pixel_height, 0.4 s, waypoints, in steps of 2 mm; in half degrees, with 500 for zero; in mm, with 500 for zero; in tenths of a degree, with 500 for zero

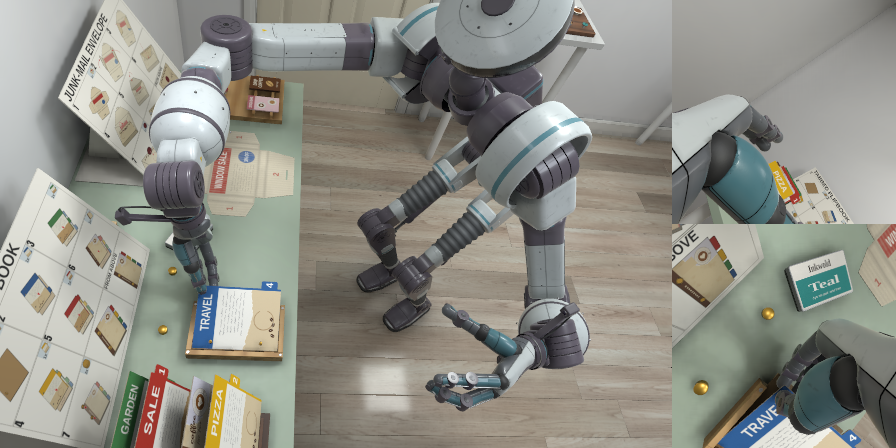R -138 901 452, 28 68 -68, -1 71 71, 6, tips 25 64 147, 29 90 156, 5 90 156. L 303 740 294, -95 -8 30, 29 13 95, 119, tips 21 13 152, 30 -130 154, 6 -130 154. Base. Camera 1773, 12 81 58, 99 -15 0

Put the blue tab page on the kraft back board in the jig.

R202268445500500500499t500500500i500500500m500500500 L446345516 B500500500
